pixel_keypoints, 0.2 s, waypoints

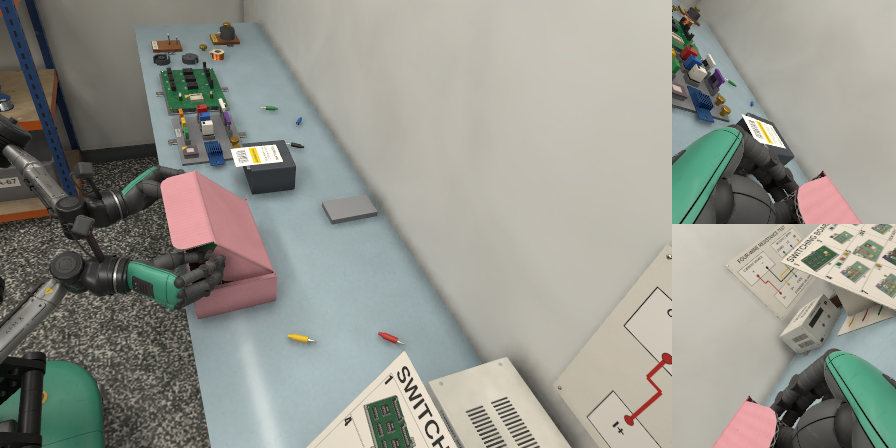R -207 62 805, 76 -31 58, 64 53 -56, 2, tips 15 37 124, 21 55 126, 4 53 126, -13 50 122, -28 48 109. L -285 -74 950, 98 11 16, 4 71 -71, 0, tips 16 -38 124, 21 -53 125, 5 -52 125, -12 -50 121, -28 -48 108. Base. Camera 742, 11 -74 -67

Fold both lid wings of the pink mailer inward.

R308594498374547502381561498t500498500i499501500m500501500r500503500l500503500 L298434502359451503361441503t498486495i499509497m500506497r501501499l500499501 B500500500
